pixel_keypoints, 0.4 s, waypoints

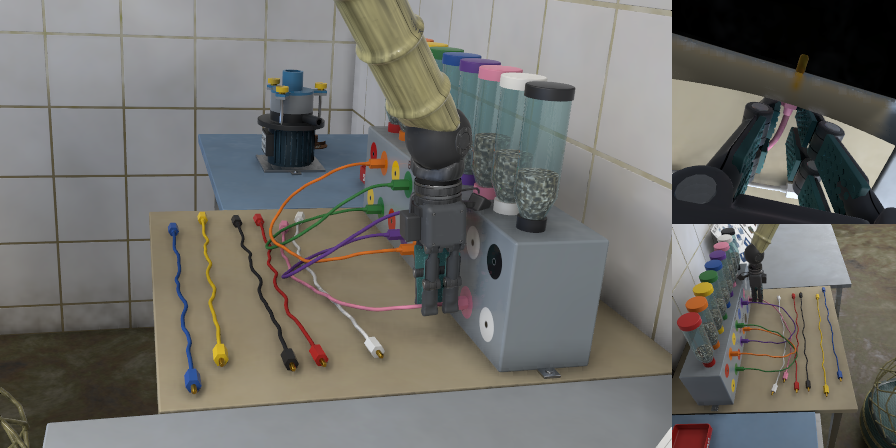R 141 103 1124, 3 94 34, 22 32 -92, 17. Base. Camera 503, 5 -95 -32

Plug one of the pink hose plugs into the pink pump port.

R600487499594596505605618496
